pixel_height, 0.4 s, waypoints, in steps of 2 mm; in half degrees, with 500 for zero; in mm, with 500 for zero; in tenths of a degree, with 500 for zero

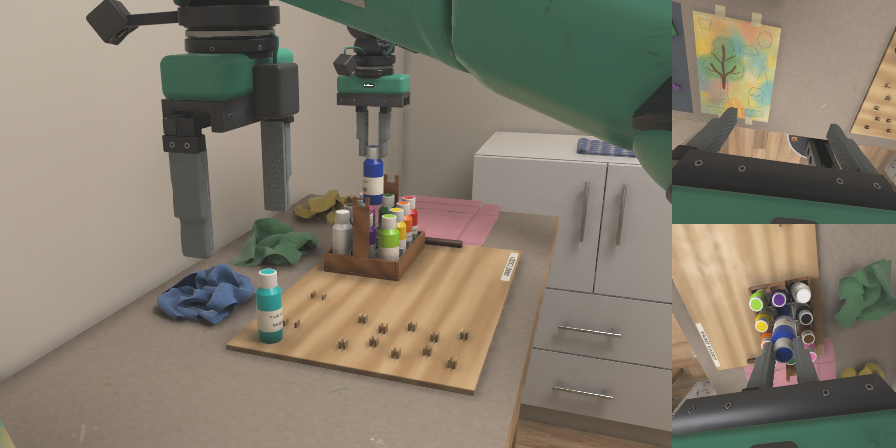R 60 209 1083, 0 100 0, -93 0 37, 23. L -74 143 480, 0 100 0, 37 0 93, 110. Base. Camera 1242, 0 30 95, 100 1 0

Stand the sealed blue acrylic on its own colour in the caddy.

R373174495500499500491 L240215550500500500500 B500500500
